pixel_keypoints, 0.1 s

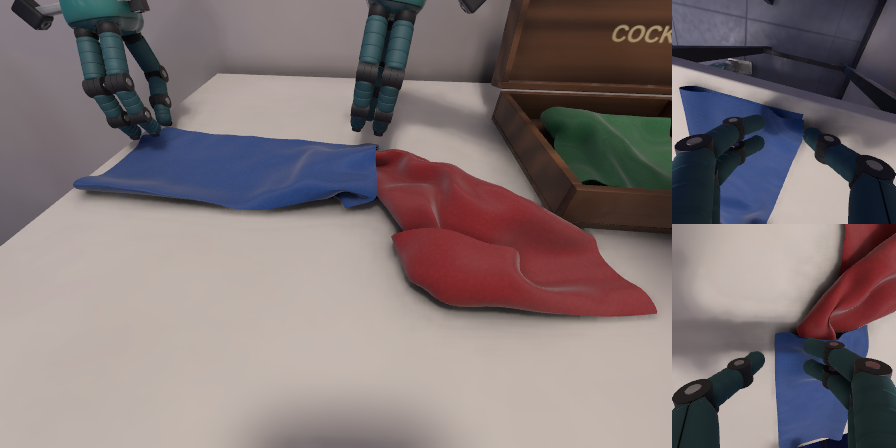R 38 -121 349, -16 85 51, -11 50 -86, 37, tips 0 -27 145, 12 26 146, -12 27 146. L -217 -125 381, 16 86 49, -3 -49 87, 37, tips 0 28 145, 12 -26 146, -12 -27 146. Base. Head 6 41. Camera 184, 0 -75 -66

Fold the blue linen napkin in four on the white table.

R562134510534322513533339503t500500500i500500500m500500500 L265158508327332502306346513t500500500i500499500m500500500 B500500500
